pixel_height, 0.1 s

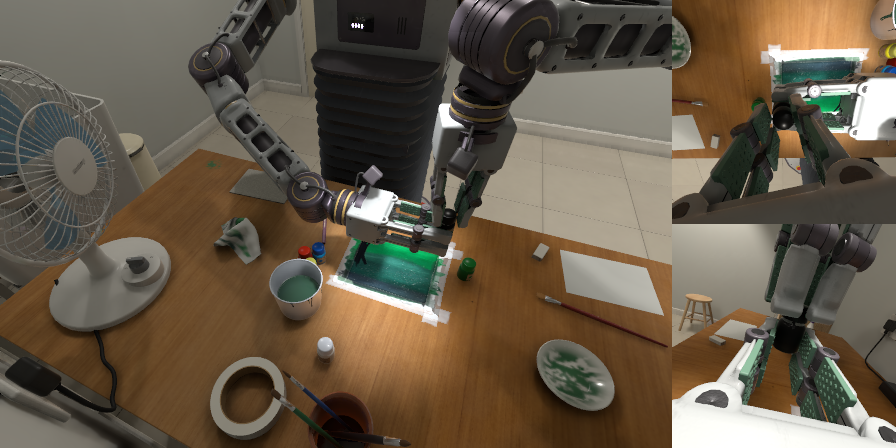R 155 395 360, 92 1 -39, -39 0 -92, 25. L 159 337 360, 1 100 0, -99 1 13, 23. Camera 525, -2 72 70, 100 3 0

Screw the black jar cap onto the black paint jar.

R439232130500500500475 L449205188500542501477
